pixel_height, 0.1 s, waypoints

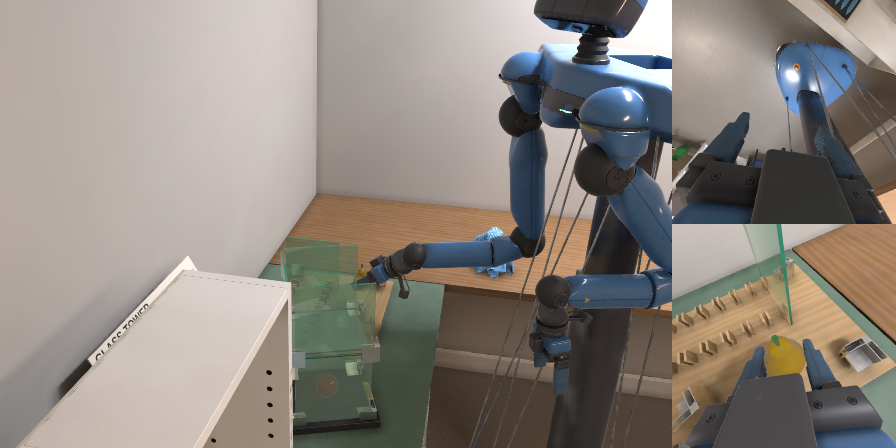R 94 978 1791, -66 62 42, 53 -1 85, 53. L 511 922 1254, 12 99 2, -14 0 99, 94. Base. Camera 1060, 1 40 92, 100 -2 0

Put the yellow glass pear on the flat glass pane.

R355264162514492498490 L549374138 B500500500
